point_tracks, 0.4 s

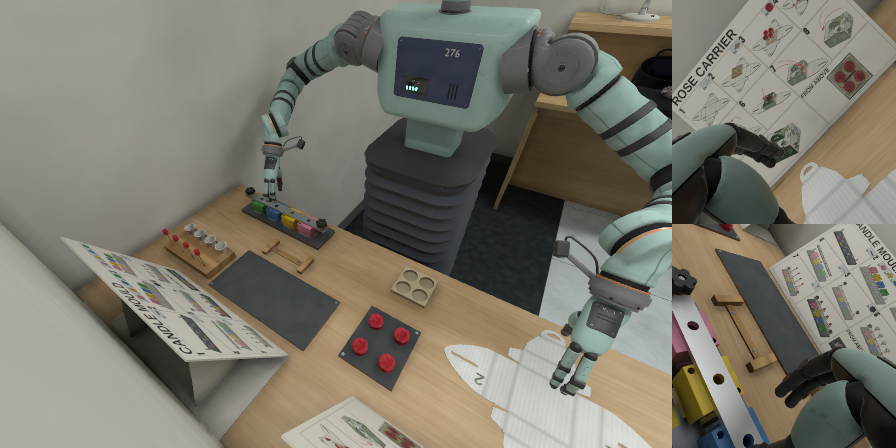R -184 -94 944, 4 74 68, -24 66 -71, 44, tips 12 11 105, 18 68 105, 4 68 105. L 355 207 476, 3 74 68, 56 -58 60, 81, tips 13 10 103, 18 -89 104, 3 -89 105. Base. Camera 1467, -3 -74 -67
0: (268.5, 158.7, 0.863)
1: (279.4, 186.7, 0.967)
2: (271.6, 199.0, 0.922)
3: (0.012, 0.011, 0.105)
4: (0.018, 0.068, 0.105)
5: (0.004, 0.068, 0.105)
10: (605.8, 314.8, 0.395)
11: (565.5, 330.3, 0.506)
12: (558.4, 384.4, 0.445)
13: (0.013, 0.010, 0.103)
14: (0.018, -0.089, 0.104)
15: (0.003, -0.089, 0.105)
base: (0.000, 0.000, 0.000)

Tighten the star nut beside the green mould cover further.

0: (248.0, 153.4, 0.905)
1: (257.8, 180.6, 1.010)
2: (255.1, 192.2, 0.963)
3: (0.012, 0.010, 0.105)
10: (605.4, 314.9, 0.394)
11: (565.1, 330.4, 0.506)
12: (558.0, 384.5, 0.445)
